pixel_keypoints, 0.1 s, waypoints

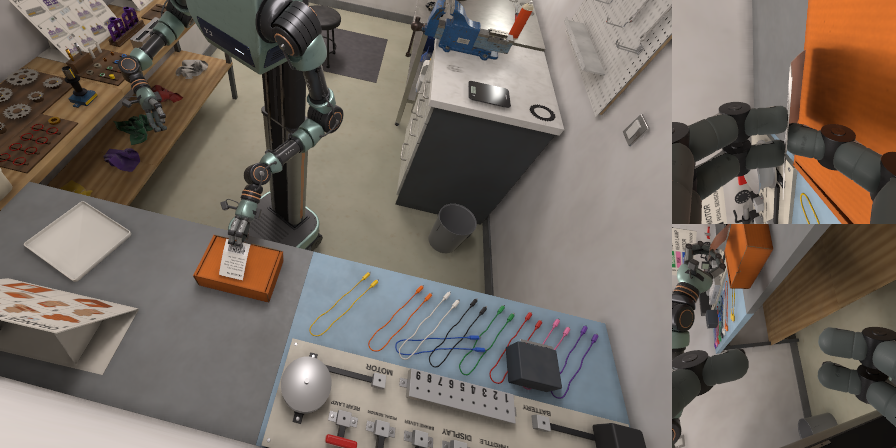R -629 -354 1224, 49 87 2, -51 26 82, 40, tips 0 -29 130, 12 28 131, -12 28 131. L -303 72 1026, -24 96 -11, 1 12 99, 0, tips 0 8 130, 12 -5 131, -12 -5 130. Base. Camera 1914, 10 -55 -83

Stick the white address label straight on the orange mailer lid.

R311311500328349504327359497t500500500i500501500 L412482513403537523400537514t500492494i500505498m500504499 B500500500
